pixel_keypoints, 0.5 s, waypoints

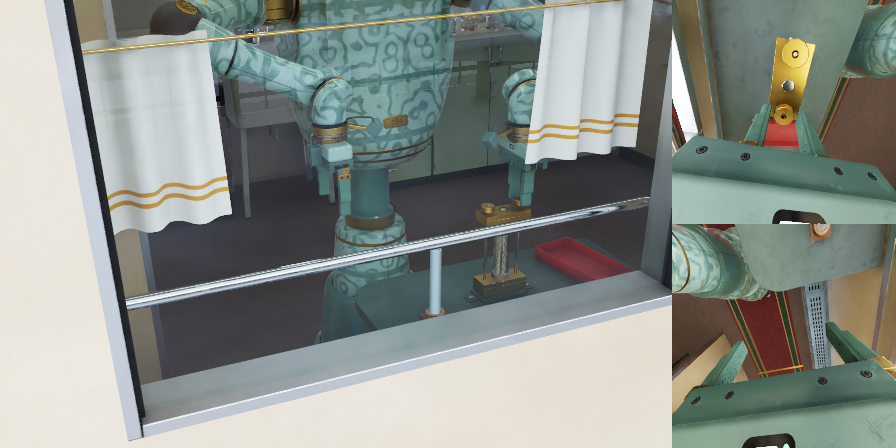R -4 -50 1461, 6 91 40, 34 36 -87, 110. L 369 -56 1504, 4 92 40, -28 -37 88, 36. Base. Camera 778, -4 -92 -40

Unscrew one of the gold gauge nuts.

R494373500 L685372500683455489679460512 B500500500
